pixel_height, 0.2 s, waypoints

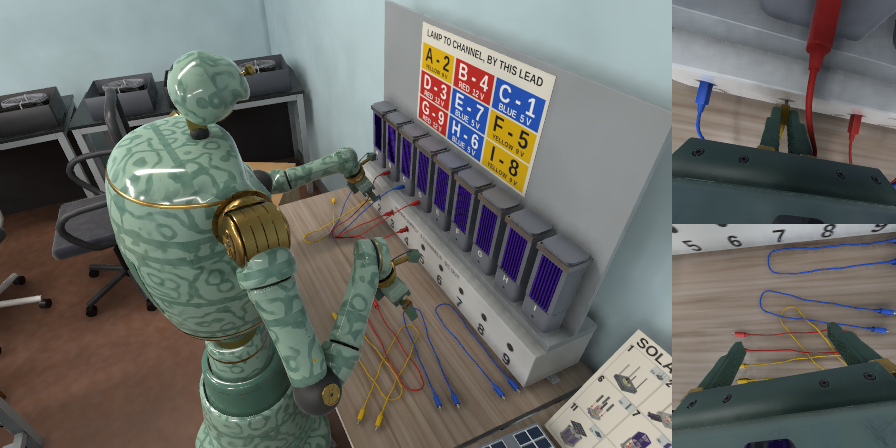R 104 828 719, 31 93 21, 53 1 -85, 110. L 81 896 1262, 46 87 18, 37 0 -93, 11. Base. Camera 981, -4 63 78, 100 6 0

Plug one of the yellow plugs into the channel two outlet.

R396299152 L375195085500500500495 B500500500
